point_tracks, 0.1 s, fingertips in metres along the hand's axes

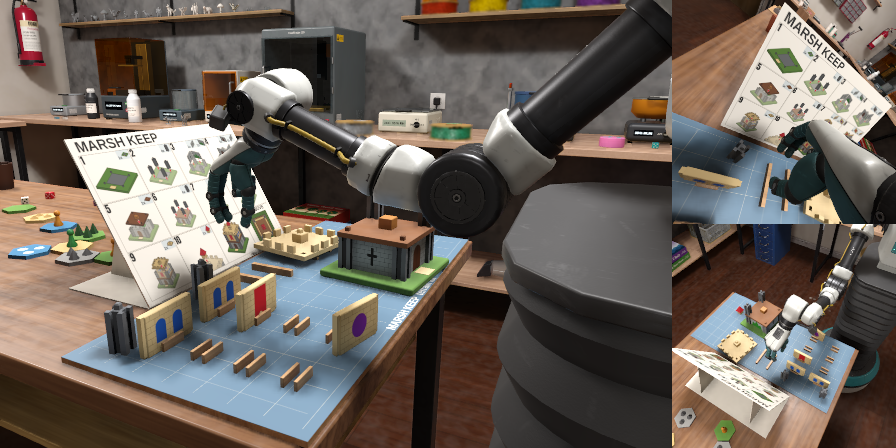R -168 -12 844, 0 96 27, -78 -17 60, 37, tips 15 21 124, 24 73 125, 6 73 125, -10 40 66, -21 39 59. Base. Camera 357, 0 -96 -27
0: (229.1, 142.8, 0.811)
1: (244.7, 218.5, 0.827)
2: (222.2, 213.0, 0.861)
3 thumb: (0.015, 0.021, 0.124)
4 index: (0.024, 0.073, 0.125)
5 middle: (0.006, 0.073, 0.125)
6 ring: (-0.010, 0.040, 0.066)
7 little: (-0.021, 0.039, 0.059)
base: (0.000, 0.000, 0.000)

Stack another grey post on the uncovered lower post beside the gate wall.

0: (202.4, 158.8, 0.793)
1: (218.1, 236.2, 0.807)
2: (197.8, 229.5, 0.843)
3 thumb: (0.014, 0.020, 0.125)
4 index: (0.024, 0.072, 0.125)
5 middle: (0.006, 0.072, 0.125)
7 little: (-0.022, 0.039, 0.059)
